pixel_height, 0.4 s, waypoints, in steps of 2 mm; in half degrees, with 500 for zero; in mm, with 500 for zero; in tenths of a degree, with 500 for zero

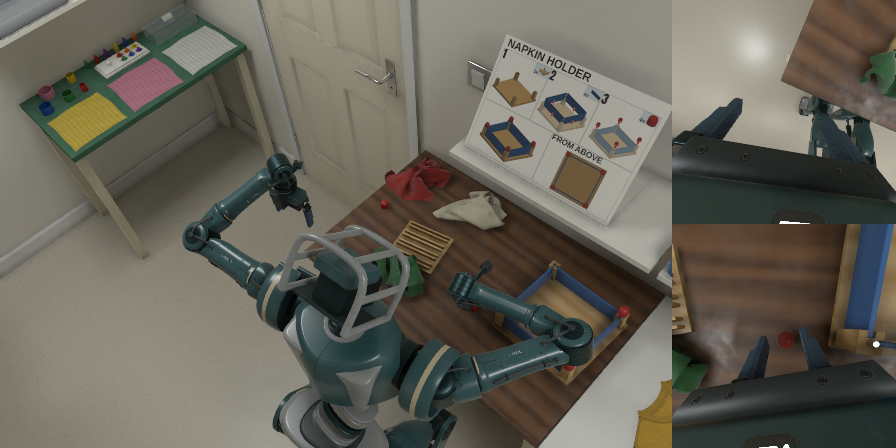R 175 1558 908, 21 92 34, 85 0 -53, 44. L -328 1411 1158, -1 100 0, 81 1 -59, 110. Base. Camera 2369, -11 78 61, 99 14 0

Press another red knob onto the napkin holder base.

R473304390500500500500 L293214479
